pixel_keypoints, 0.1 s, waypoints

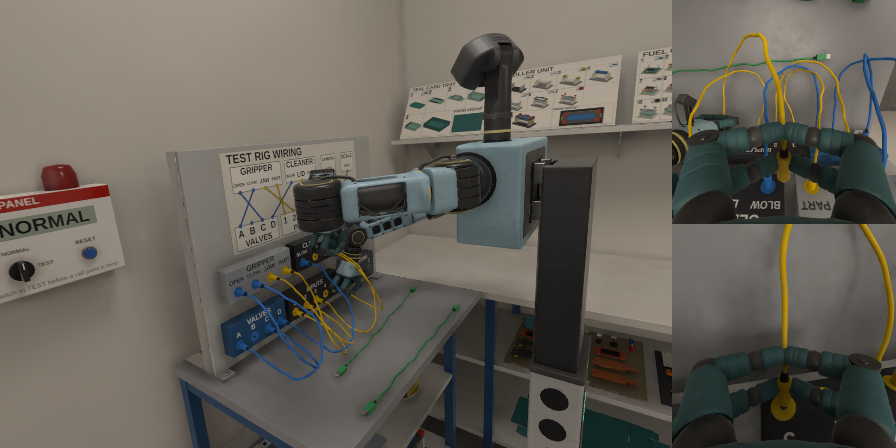R 30 253 1267, -15 98 16, -59 4 -80, 0, tips 19 -5 106, 19 5 106, -19 11 107, -19 -11 107. L -17 99 1039, 8 97 23, -60 23 -77, 0, tips 19 5 106, 19 -6 106, -19 -11 107, -19 11 107. Base. Camera 602, -8 -97 -23

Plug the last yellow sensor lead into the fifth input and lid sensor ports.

R512556503508604503505606503t500510492i500485486m500481483r500519483 L490489500t500490492i500515485m500519483r500481484 B500500500
